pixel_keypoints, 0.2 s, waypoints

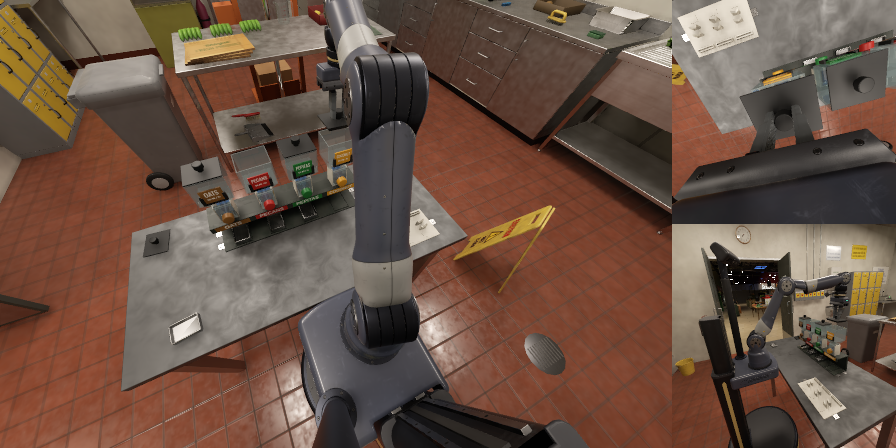R 8 -317 641, -3 61 79, -91 31 -27, 25. Base. Head -24 56. Camera 751, 0 -56 -83

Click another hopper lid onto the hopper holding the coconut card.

R503268521507338516496341519 B500499500 E504499
